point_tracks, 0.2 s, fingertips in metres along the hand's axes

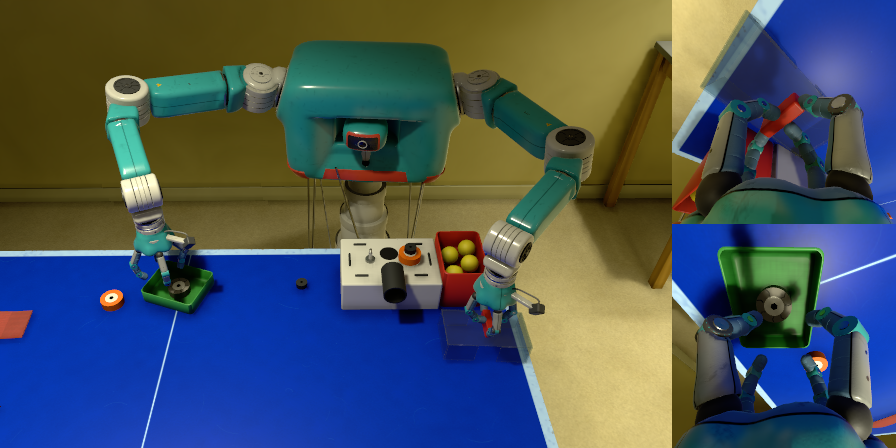R -387 101 1308, 0 76 65, -90 28 -34, 64, tips 0 -39 123, 39 0 123, 0 39 123, -39 0 123. L 309 198 1198, -1 76 65, -1 65 -76, 49, tips 0 29 122, 14 0 117, 0 -33 122, -9 0 114. Base. Camera 1773, 0 -76 -65
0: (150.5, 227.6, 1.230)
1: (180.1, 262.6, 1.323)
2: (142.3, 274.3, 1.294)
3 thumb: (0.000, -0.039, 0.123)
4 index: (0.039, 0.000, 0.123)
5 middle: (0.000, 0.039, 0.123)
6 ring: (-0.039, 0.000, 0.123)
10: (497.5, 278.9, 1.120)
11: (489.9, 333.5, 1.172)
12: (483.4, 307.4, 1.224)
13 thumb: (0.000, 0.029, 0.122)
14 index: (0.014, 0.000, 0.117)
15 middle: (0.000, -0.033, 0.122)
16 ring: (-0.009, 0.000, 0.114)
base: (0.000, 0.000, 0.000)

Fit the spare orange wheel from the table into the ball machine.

0: (125.1, 229.5, 1.219)
1: (156.8, 263.7, 1.313)
2: (118.0, 277.3, 1.281)
3 thumb: (0.000, -0.040, 0.123)
4 index: (0.040, 0.000, 0.123)
5 middle: (0.000, 0.040, 0.123)
6 ring: (-0.040, 0.000, 0.123)
10: (497.4, 279.0, 1.120)
11: (489.1, 330.7, 1.177)
12: (484.0, 310.1, 1.218)
13 thumb: (0.000, -0.002, 0.106)
14 index: (-0.006, -0.011, 0.104)
15 middle: (-0.008, 0.018, 0.083)
16 ring: (0.019, -0.001, 0.076)
